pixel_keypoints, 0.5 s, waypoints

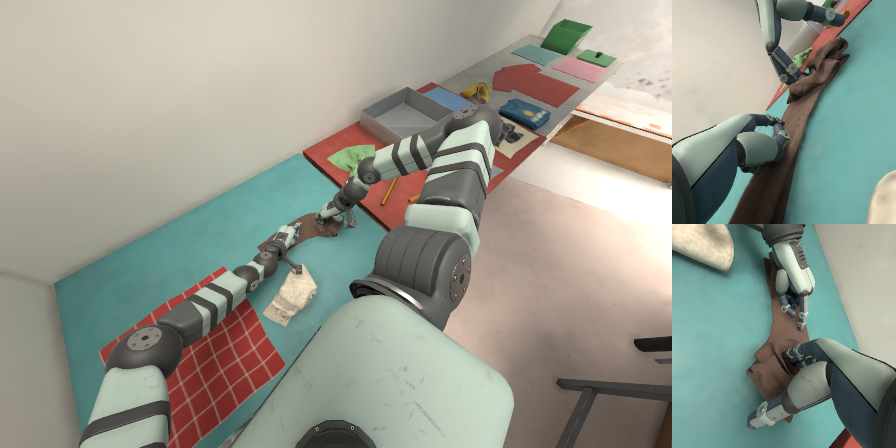R -7 4 778, 19 56 81, -96 -8 28, 81, tips 13 -9 104, 18 87 105, 3 89 105, -10 88 102. L -148 50 793, 6 18 98, -20 97 -16, 0, tips 27 -66 79, 24 -93 102, 5 -34 53, -8 -32 49. Base. Head -52 58. Camera 1490, 0 -53 -85

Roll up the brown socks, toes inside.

R495470497t500500501i500500500m501494501r500500500 L448513503457526501458513504t500500500i499503500m500500500r500500500 B500500500
